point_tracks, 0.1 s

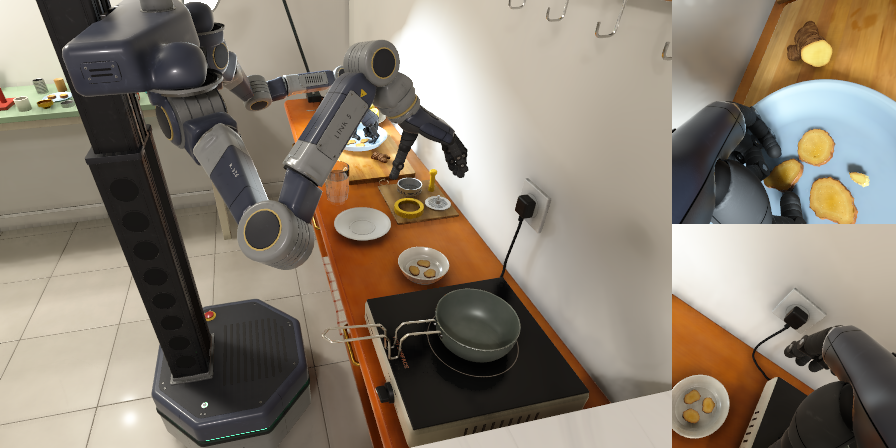R 167 -102 815, 2 81 59, 98 -13 15, 96, tips 15 -12 123, 21 106 124, 4 106 125, -13 107 122, -28 104 102. L 102 -291 1549, 3 81 59, -81 -33 49, 20, tips 17 -22 107, 17 -71 107, 6 -44 74, -10 -40 66, -22 -39 60. Base. Camera 688, -2 -81 -58
0: (430.6, 107.1, 0.744)
1: (394.1, 172.3, 0.806)
2: (452.7, 165.3, 0.823)
3: (0.015, -0.012, 0.123)
4: (0.021, 0.106, 0.124)
5: (0.004, 0.106, 0.125)
6: (-0.013, 0.107, 0.122)
7: (-0.028, 0.104, 0.102)
10: (364.0, 109.3, 1.478)
11: (359.0, 140.3, 1.558)
12: (368.4, 143.0, 1.539)
13: (0.017, -0.022, 0.107)
14: (0.017, -0.071, 0.107)
15: (0.006, -0.044, 0.074)
16: (-0.010, -0.040, 0.066)
17: (-0.022, -0.039, 0.060)
base: (0.000, 0.000, 0.000)

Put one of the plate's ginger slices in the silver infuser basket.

0: (430.7, 107.1, 0.744)
1: (394.1, 172.3, 0.806)
2: (452.8, 165.4, 0.823)
10: (364.3, 109.2, 1.478)
11: (359.2, 140.2, 1.559)
12: (368.7, 142.9, 1.539)
13: (0.017, -0.024, 0.107)
14: (0.017, -0.070, 0.108)
17: (-0.021, -0.039, 0.060)
